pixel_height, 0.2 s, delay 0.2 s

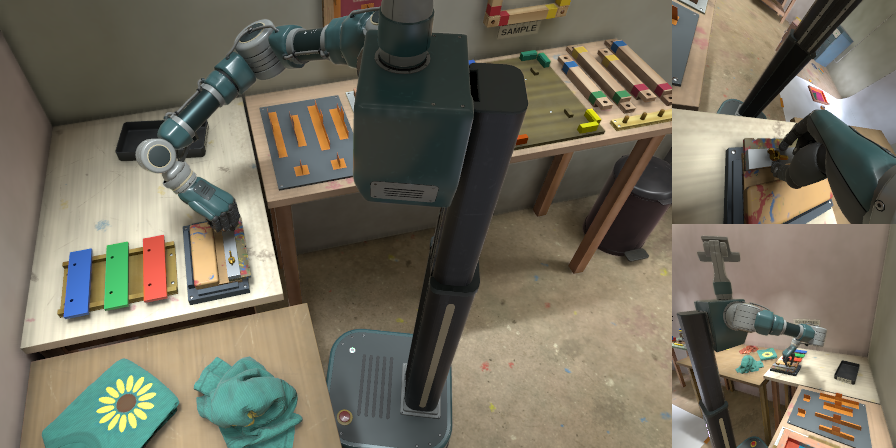R -264 935 775, 4 100 -2, 94 -4 -33, 9, tips 15 29 125, 15 64 125, 7 43 74, -10 40 66, -21 39 59. Base. Camera 1005, -1 77 64, 100 1 0

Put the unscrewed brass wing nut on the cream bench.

R223226070497506492501t500500500i500500500m500500500r500500500l500500500 B500500500
